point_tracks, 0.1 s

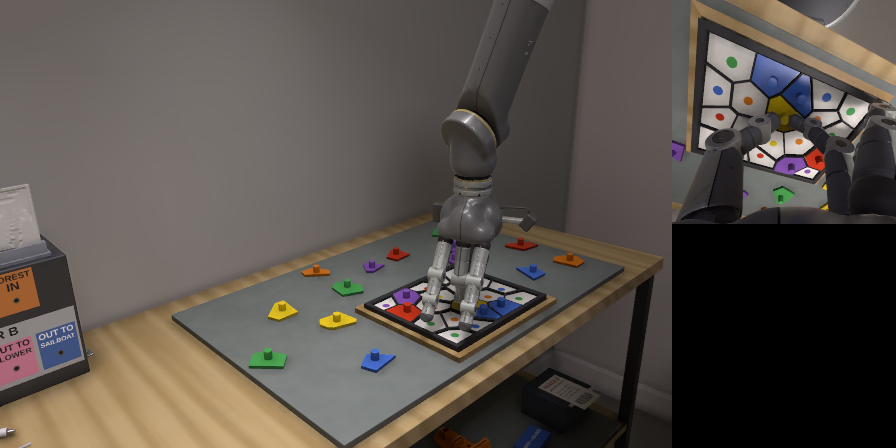R 227 116 978, 4 95 32, -50 30 -81, 10, tips 0 -17 176, 30 113 167, 0 16 178, -30 117 164. Base. Camera 487, -4 -95 -32
0: (470.1, 224.7, 0.939)
1: (470.2, 287.4, 0.990)
2: (464.9, 294.3, 0.966)
3: (0.000, -0.017, 0.176)
4: (0.030, 0.113, 0.167)
5: (0.000, 0.016, 0.178)
6: (-0.030, 0.117, 0.164)
base: (0.000, 0.000, 0.000)

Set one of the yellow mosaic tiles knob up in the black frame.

0: (470.1, 225.0, 0.939)
1: (470.6, 287.1, 0.992)
2: (464.3, 295.2, 0.964)
3: (0.000, -0.020, 0.176)
4: (0.030, 0.111, 0.168)
5: (0.000, 0.019, 0.178)
